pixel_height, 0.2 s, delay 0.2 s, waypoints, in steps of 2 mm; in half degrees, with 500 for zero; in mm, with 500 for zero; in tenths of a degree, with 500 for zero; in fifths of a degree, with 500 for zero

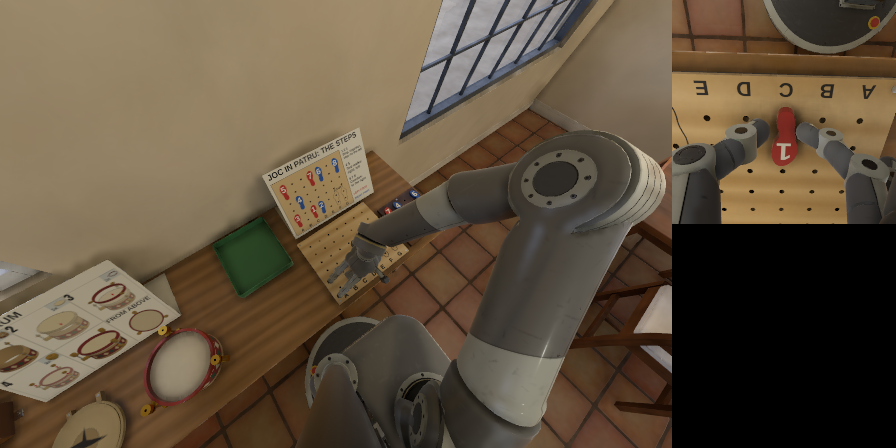R 89 828 240, -2 100 -1, -81 -2 -58, 26, tips 0 -26 176, 30 112 166, 0 23 178, -30 111 167. Base. Head 56 62. Camera 1685, 0 89 46, 100 0 0

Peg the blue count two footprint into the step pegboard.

R373257439500500500499t500501500i500512491m500501500r500512490 B501500500 E499500
